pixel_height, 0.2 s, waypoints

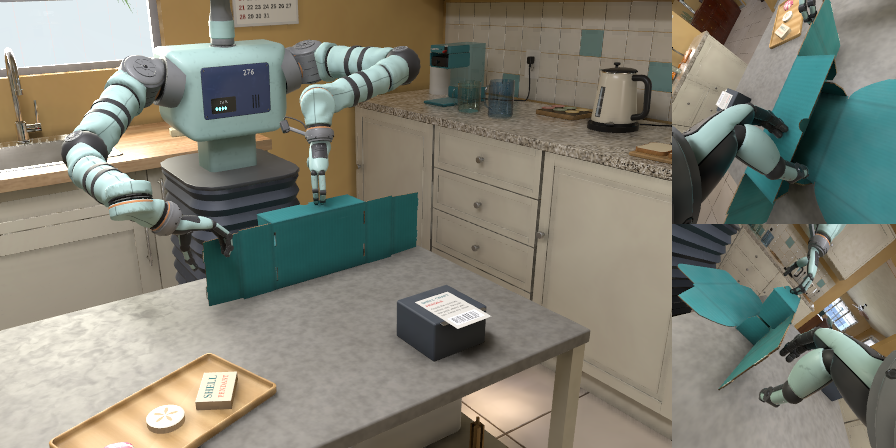R -261 480 1142, 20 97 13, 82 -24 52, 53, tips 13 7 105, 18 72 105, 3 72 105. L -56 430 1388, -4 97 23, -12 -23 96, 53, tips 12 -6 105, 18 -72 105, 4 -72 105. Base. Camera 605, -1 34 94, 100 3 0

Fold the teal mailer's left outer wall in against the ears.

R208258123500500500501t500500500i500500500m500500500 L317197163504500500511t500499500i503485498m499494501 B500500500
